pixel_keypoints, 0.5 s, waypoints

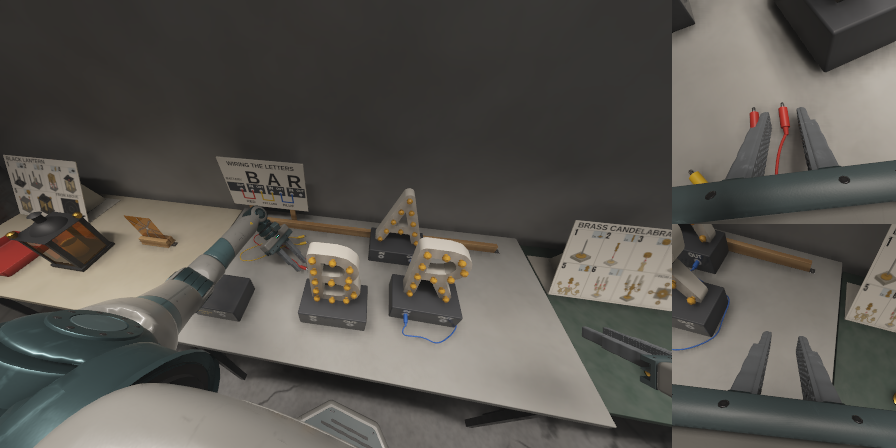R 582 244 493, 5 0 100, 100 2 -5, 33. L -144 164 909, 60 73 31, -44 63 -64, 34. Base. Camera 781, 0 -71 -71

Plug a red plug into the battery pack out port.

R842716500 L445528501463562514465557490 B500500500
